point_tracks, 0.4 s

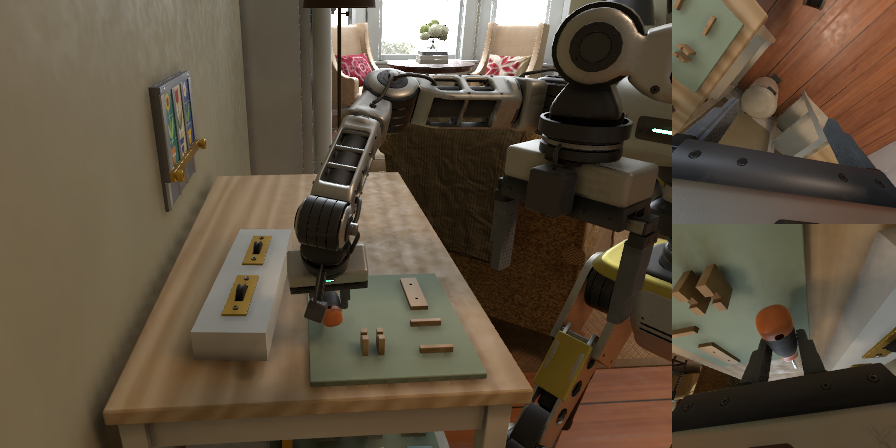R -9 122 810, 3 59 81, -100 8 -2, 33. L 205 52 480, 0 92 39, 59 31 -74, 110. Base. Camera 483, 0 -92 -39
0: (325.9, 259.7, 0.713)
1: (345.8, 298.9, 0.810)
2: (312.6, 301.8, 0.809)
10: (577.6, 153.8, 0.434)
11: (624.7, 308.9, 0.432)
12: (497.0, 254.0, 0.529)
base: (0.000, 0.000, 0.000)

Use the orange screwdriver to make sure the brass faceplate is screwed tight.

0: (325.8, 277.0, 0.724)
1: (342.4, 313.9, 0.821)
2: (315.8, 316.2, 0.820)
10: (577.6, 153.9, 0.434)
11: (624.8, 309.0, 0.432)
12: (497.1, 254.1, 0.529)
